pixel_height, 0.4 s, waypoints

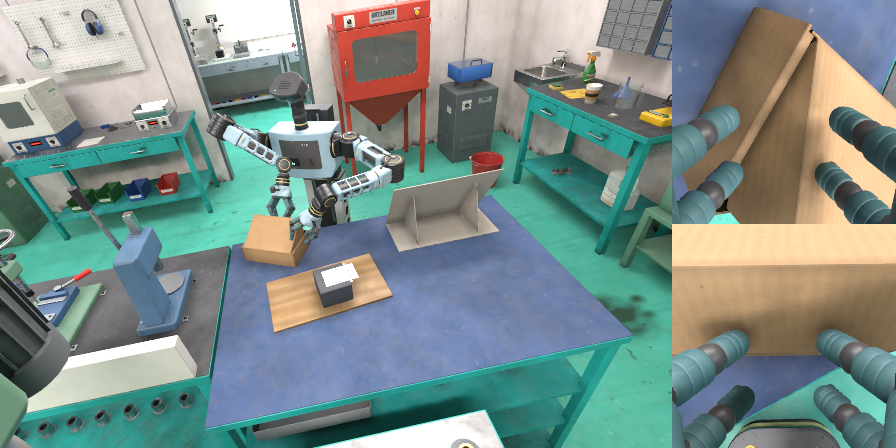R -349 825 1236, -19 82 -54, -95 0 33, 36, tips 18 -27 131, 19 26 131, -19 26 131, -19 -26 131. L -255 829 1089, -61 79 2, -77 -59 -26, 48, tips 18 32 131, 19 -32 131, -19 -33 131, -19 27 131. Base. Camera 936, -8 58 81, 99 13 0

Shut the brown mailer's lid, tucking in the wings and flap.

R279223080500500500499t501501500i500500500m500500500r500500500 L299237097487500505500t500500500i500500500m500500500r500503500 B500500500
